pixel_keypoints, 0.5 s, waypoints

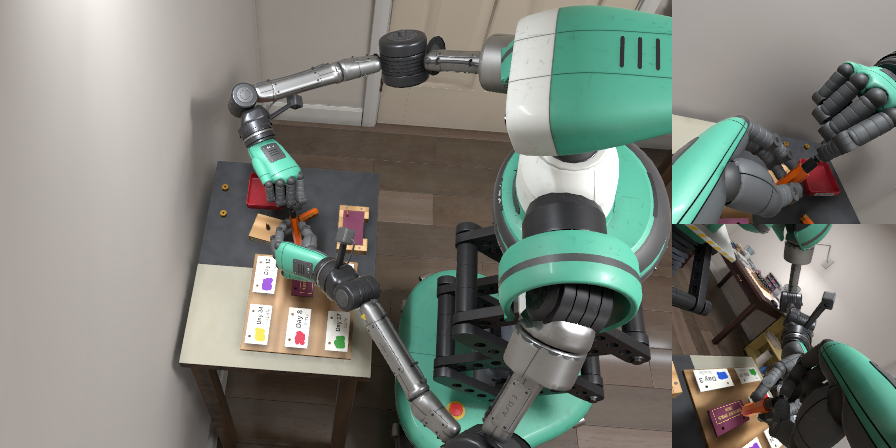R -85 -29 1339, 9 85 52, 57 38 -73, 0, tips 18 36 107, 19 53 109, 6 45 63, -10 43 56, -22 42 51. L -81 8 1356, -7 -52 85, 100 -4 6, 10, tips 17 -32 126, 25 -58 126, 5 -56 126, -10 -43 57, -21 -39 54. Base. Camera 1988, 4 -52 -85

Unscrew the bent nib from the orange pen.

R447389498452471499458477499t501510494i502490493m500500501r500499500l500500500 L458558501463505500452506501t500476492i497511496m500511493r500501500l500499500 B500500500
